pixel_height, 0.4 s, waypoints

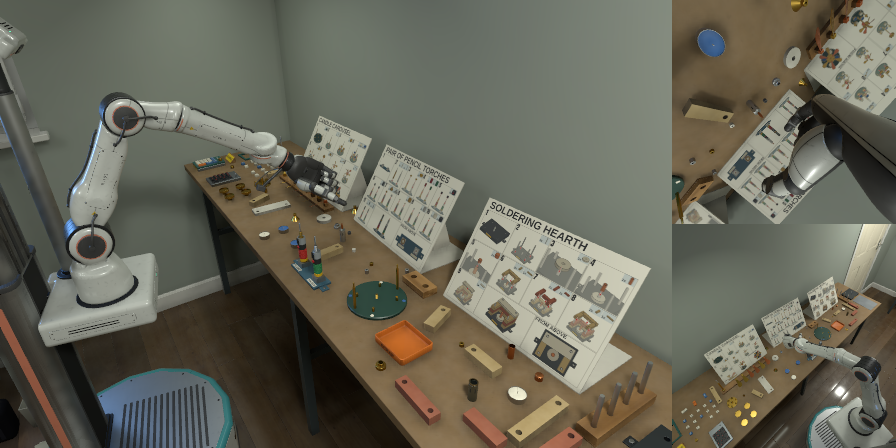R -39 659 1388, 81 38 -44, 19 54 82, 71, tips 22 3 177, 21 128 178, 8 62 106, -14 57 94, -30 56 85. Base. Camera 827, -3 48 88, 100 7 0

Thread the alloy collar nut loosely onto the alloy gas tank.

R337201155509510508476t500517500i500482494m500500500r500500500l501500500 B500500500
